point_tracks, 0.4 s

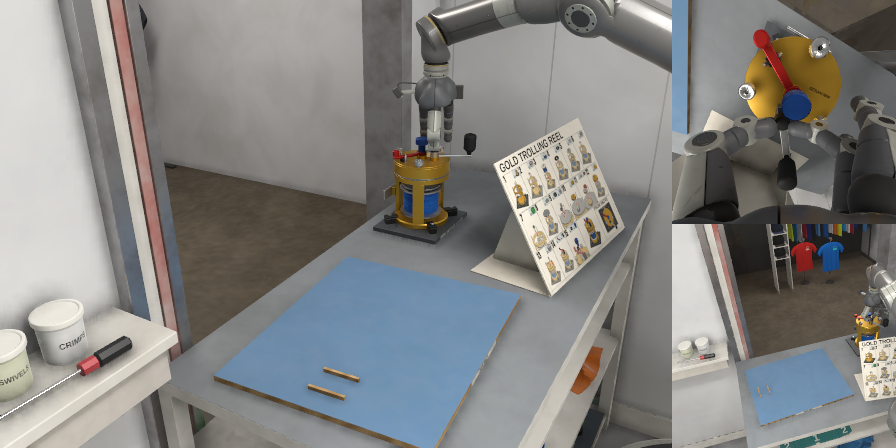R 244 -192 1617, 4 91 41, 18 -41 89, 13, tips 0 -21 158, 30 95 176, 0 15 160, -30 95 176. Base. Camera 1522, -4 -91 -41
0: (434.6, 97.4, 1.567)
1: (433.2, 147.5, 1.602)
2: (433.8, 143.3, 1.632)
3: (0.000, -0.021, 0.158)
4: (0.030, 0.095, 0.176)
5: (0.000, 0.015, 0.160)
6: (-0.030, 0.095, 0.176)
base: (0.000, 0.000, 0.000)

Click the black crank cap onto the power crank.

0: (434.6, 96.5, 1.566)
1: (433.2, 146.7, 1.601)
2: (433.8, 142.4, 1.631)
3: (0.000, -0.023, 0.159)
5: (0.000, 0.017, 0.161)
